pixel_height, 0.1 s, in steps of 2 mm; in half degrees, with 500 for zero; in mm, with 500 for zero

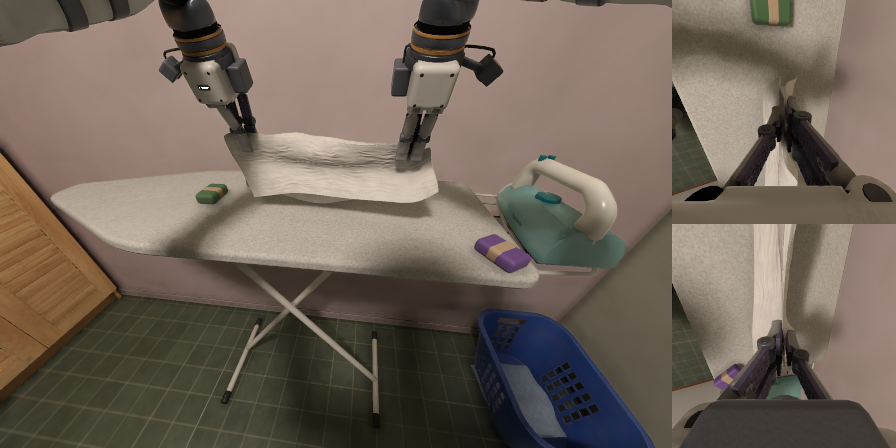R 131 121 402, 6 93 37, 13 -37 92, 3. L -174 121 452, 5 93 37, 13 -37 92, 3. Camera 1154, 0 58 82, 100 0 0

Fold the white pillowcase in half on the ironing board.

R409149516500500500501 L246141517500500500501
